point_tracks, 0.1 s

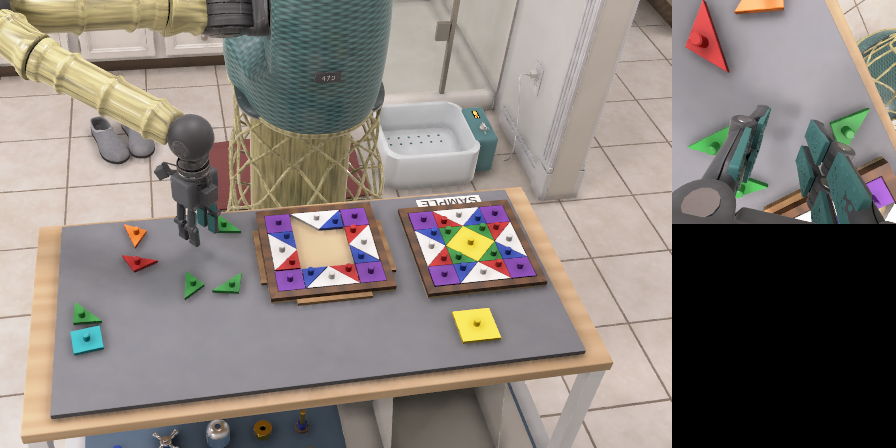R -281 8 1728, -5 73 68, 62 -51 59, 40. Base. Camera 2124, 6 -73 -68
0: (193.7, 181.9, 1.646)
1: (186.9, 234.3, 1.710)
2: (208.0, 219.2, 1.745)
base: (0.000, 0.000, 0.000)

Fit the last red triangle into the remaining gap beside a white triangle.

0: (168.2, 185.3, 1.635)
1: (160.4, 236.9, 1.700)
2: (184.7, 223.8, 1.732)
